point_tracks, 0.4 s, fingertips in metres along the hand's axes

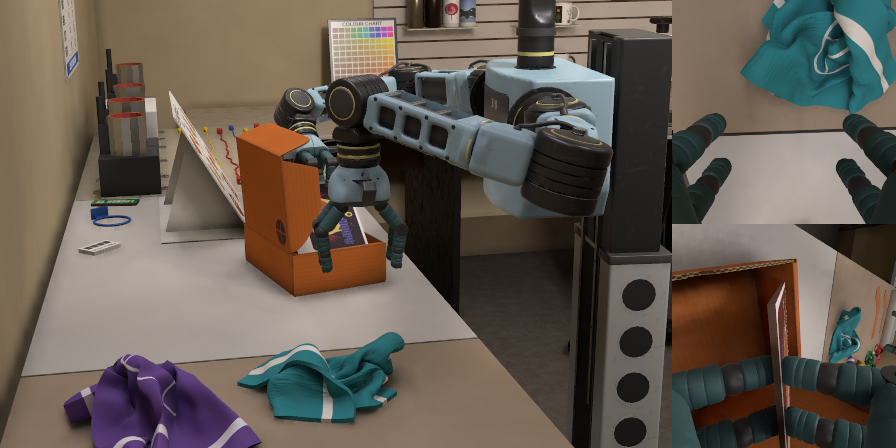R -26 -50 1850, 26 79 -55, 18 -60 -78, 0, tips 19 -9 105, 19 4 103, -19 6 103, -19 -7 105. L 34 47 1397, 2 97 26, -99 5 -12, 81, tips 19 49 131, 19 -48 131, -19 -48 131, -19 48 131. Base. Camera 575, -2 -97 -26
0: (305.5, 147.3, 1.916)
1: (320.3, 199.2, 1.858)
2: (322.1, 192.5, 1.842)
3 thumb: (0.019, -0.009, 0.105)
4 index: (0.019, 0.004, 0.103)
5 middle: (-0.019, 0.006, 0.103)
6 ring: (-0.019, -0.007, 0.105)
10: (357.8, 172.5, 1.366)
11: (323.3, 258.2, 1.391)
12: (394.2, 254.2, 1.403)
13 thumb: (0.019, 0.049, 0.131)
14 index: (0.019, -0.048, 0.131)
15 middle: (-0.019, -0.048, 0.131)
16 ring: (-0.019, 0.048, 0.131)
base: (0.000, 0.000, 0.000)

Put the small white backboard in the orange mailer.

0: (307.5, 166.9, 1.916)
1: (320.6, 222.3, 1.866)
2: (322.6, 216.6, 1.849)
3 thumb: (0.019, -0.002, 0.099)
4 index: (0.019, -0.005, 0.096)
5 middle: (-0.019, -0.005, 0.094)
6 ring: (-0.019, 0.008, 0.088)
10: (358.4, 172.4, 1.366)
11: (323.9, 258.1, 1.391)
12: (394.7, 254.1, 1.403)
15 middle: (-0.019, -0.049, 0.131)
16 ring: (-0.019, 0.049, 0.131)
